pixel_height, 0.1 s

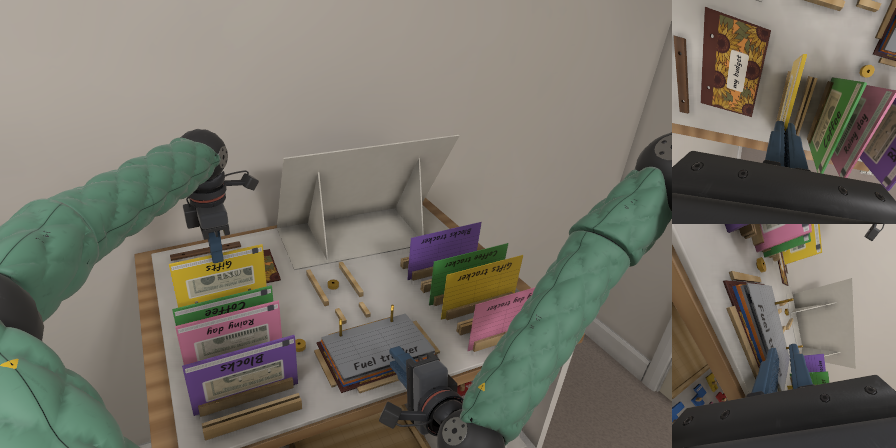R 102 643 614, -36 19 91, -7 -98 18, 16. L -233 548 796, 0 100 1, 37 1 -93, 3. Base. Camera 702, 0 52 86, 100 1 0

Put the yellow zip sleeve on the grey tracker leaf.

R409345094491500496500 L228232200506500502497 B500500500
